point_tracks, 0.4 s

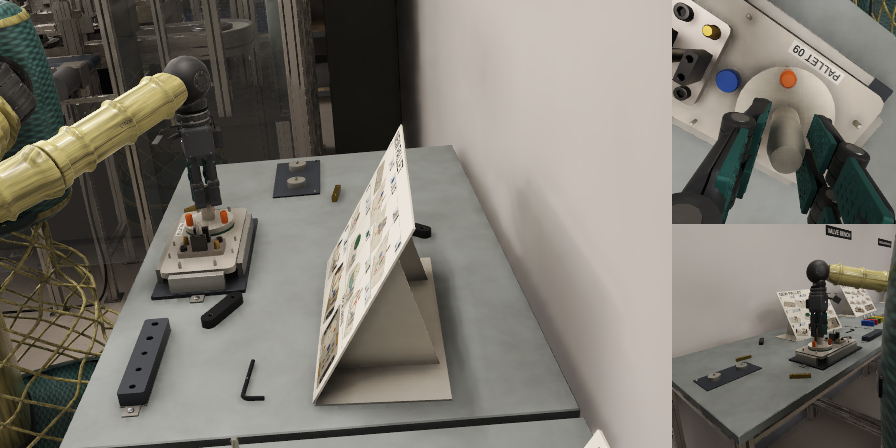R -257 -59 1512, 8 90 42, -30 -38 88, 33. Base. Camera 672, -8 -90 -42
0: (195.1, 135.6, 1.462)
1: (206.9, 198.0, 1.489)
2: (203.0, 188.8, 1.535)
base: (0.000, 0.000, 0.000)

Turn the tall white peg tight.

0: (195.0, 135.4, 1.462)
1: (208.3, 197.5, 1.490)
2: (201.5, 189.1, 1.534)
